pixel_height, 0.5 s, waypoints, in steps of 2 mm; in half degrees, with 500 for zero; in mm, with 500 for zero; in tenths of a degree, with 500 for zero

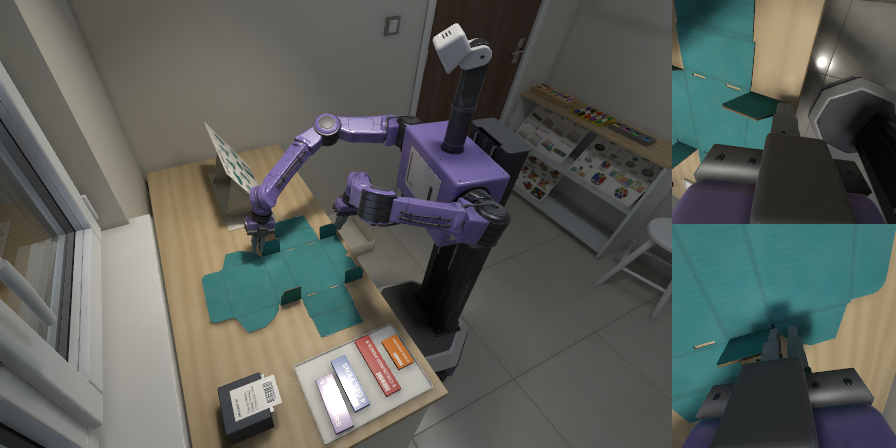R -263 949 879, -19 96 -19, -89 -25 -37, 13. L 28 955 1007, -32 95 -3, 86 31 42, 0. Base. Camera 1746, 1 69 73, 100 -2 0

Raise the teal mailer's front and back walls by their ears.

R265238412507500500501 L330222409493498515500 B500500500
